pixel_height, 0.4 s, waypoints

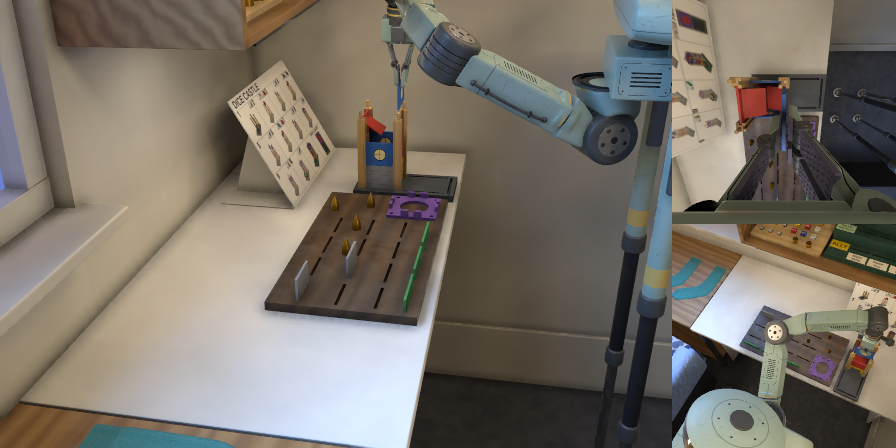R 142 478 1815, 1 100 7, 97 0 -23, 4. Base. Camera 770, -1 43 90, 100 3 0

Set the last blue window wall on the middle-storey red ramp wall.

R399090259495499501496 B500500500
